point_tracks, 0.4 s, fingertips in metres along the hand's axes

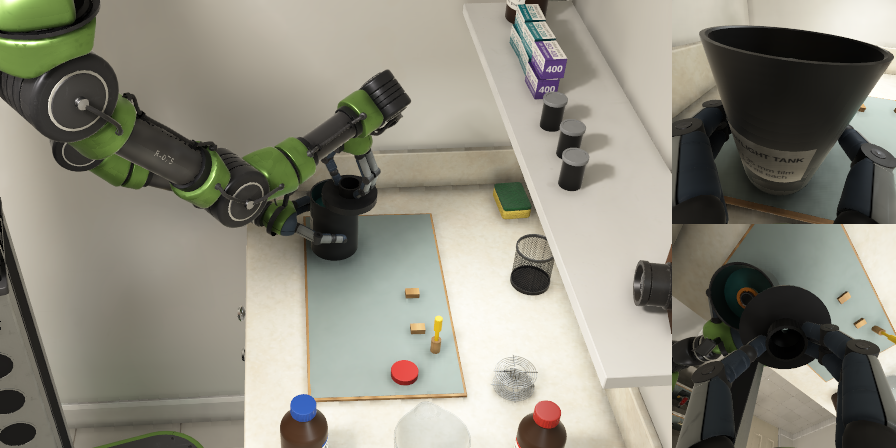R 25 -79 1758, 0 76 65, 82 37 -43, 35, tips 0 -25 144, 12 27 146, -12 27 146. L -4 -7 1900, 96 6 28, 18 64 -75, 95, tips 0 57 146, 12 -54 147, -12 -55 147. Base. Camera 1304, 1 -76 -65
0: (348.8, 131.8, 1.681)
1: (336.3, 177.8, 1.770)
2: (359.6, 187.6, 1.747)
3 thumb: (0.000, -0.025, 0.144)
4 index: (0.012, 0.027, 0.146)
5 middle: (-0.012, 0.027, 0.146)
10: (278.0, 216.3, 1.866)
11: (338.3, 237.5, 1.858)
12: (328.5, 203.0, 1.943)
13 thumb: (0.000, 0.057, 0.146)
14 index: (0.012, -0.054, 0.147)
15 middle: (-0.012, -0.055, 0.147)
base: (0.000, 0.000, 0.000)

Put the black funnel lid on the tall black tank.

0: (330.6, 121.8, 1.710)
1: (321.0, 170.0, 1.793)
2: (339.8, 174.3, 1.782)
3 thumb: (0.000, 0.000, 0.135)
4 index: (0.012, 0.005, 0.139)
5 middle: (-0.012, 0.005, 0.140)
10: (277.9, 216.3, 1.866)
11: (337.5, 235.1, 1.863)
12: (329.0, 205.1, 1.938)
13 thumb: (0.000, 0.028, 0.145)
14 index: (0.012, -0.030, 0.146)
15 middle: (-0.012, -0.029, 0.146)
